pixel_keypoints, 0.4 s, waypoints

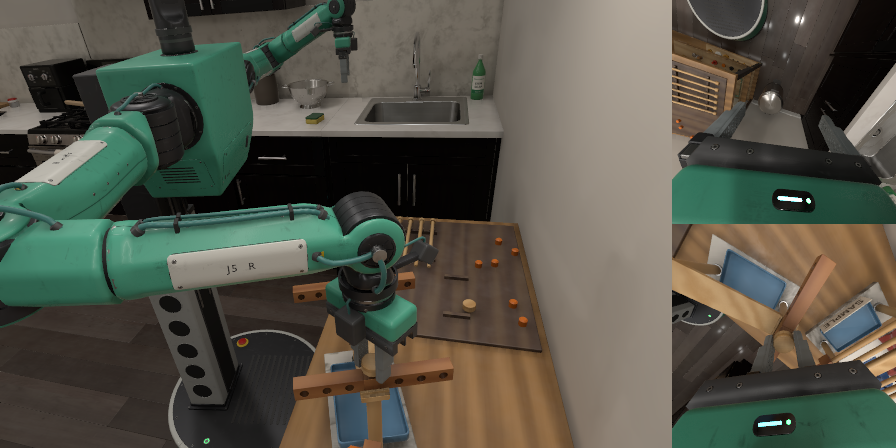R 49 188 545, 8 86 50, 69 31 -65, 29. L 32 -505 1375, 7 86 51, 8 -51 86, 110. Base. Camera 1504, -8 -86 -51

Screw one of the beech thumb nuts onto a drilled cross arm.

R532600503520688507552723495 L506220500510272500507283500 B500500500
